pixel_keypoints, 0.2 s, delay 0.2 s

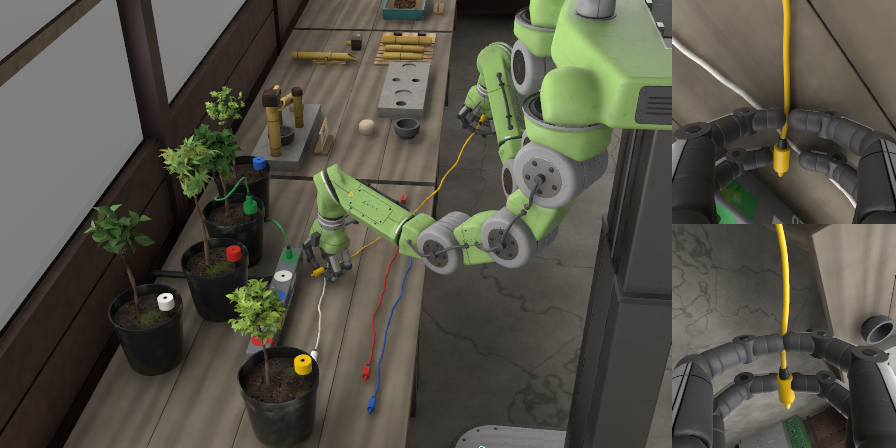R 369 -248 2112, -2 53 85, -84 -47 27, 0, tips 18 -6 131, 18 6 132, -18 11 129, -18 -11 129. L -21 107 1889, -7 75 66, 63 55 -56, 1, tips 18 10 131, 18 -7 130, -18 -17 131, -18 20 128. Base. Camera 1969, -4 -83 -56

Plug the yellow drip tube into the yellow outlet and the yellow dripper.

R648311500t501527474i500461457m500463467r500537466 L493512501493571502488566500t500495500i500506500m500500500r500501502 B500500500
